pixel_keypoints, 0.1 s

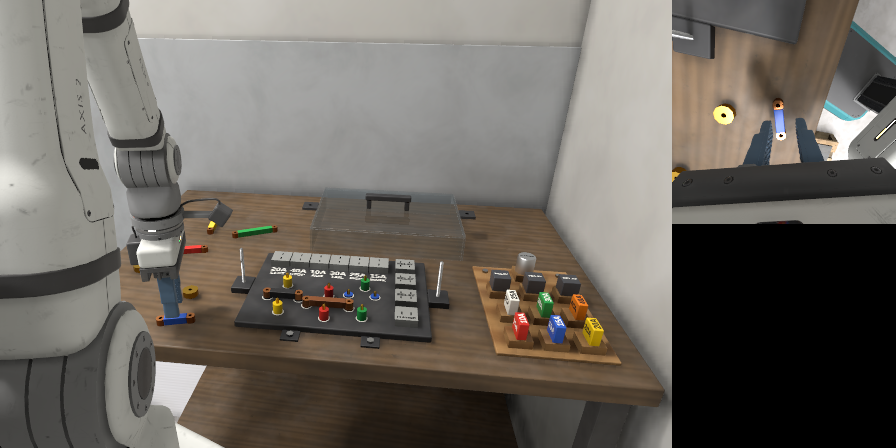R -246 119 719, 0 90 43, 18 42 -89, 27. Base. Camera 458, 1 -90 -43

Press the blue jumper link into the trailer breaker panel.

R325510500339603500335629500 B500500500
